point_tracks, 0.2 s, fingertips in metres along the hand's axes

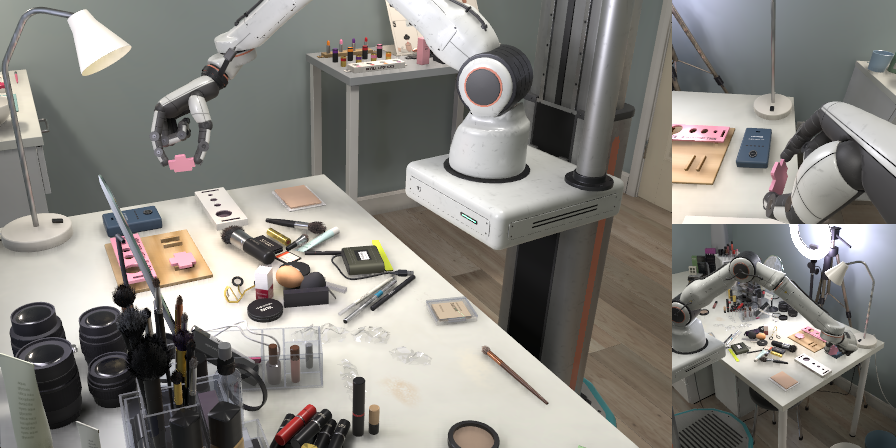R -345 -150 1606, 7 99 -9, -99 5 -14, 31, tips 21 31 176, 21 105 178, 9 63 93, -14 59 83, -31 58 75. Base. Camera 1423, 0 -90 -44
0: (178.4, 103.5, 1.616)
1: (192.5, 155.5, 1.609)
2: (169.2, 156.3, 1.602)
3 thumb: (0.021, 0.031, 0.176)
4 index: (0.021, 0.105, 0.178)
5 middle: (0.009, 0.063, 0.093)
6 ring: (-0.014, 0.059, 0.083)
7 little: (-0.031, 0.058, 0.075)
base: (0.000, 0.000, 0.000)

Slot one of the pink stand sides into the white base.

0: (183.9, 108.8, 1.660)
1: (197.0, 156.6, 1.634)
2: (180.9, 157.6, 1.625)
3 thumb: (0.021, 0.037, 0.175)
4 index: (0.022, 0.099, 0.177)
6 ring: (-0.014, 0.060, 0.083)
7 little: (-0.030, 0.058, 0.076)
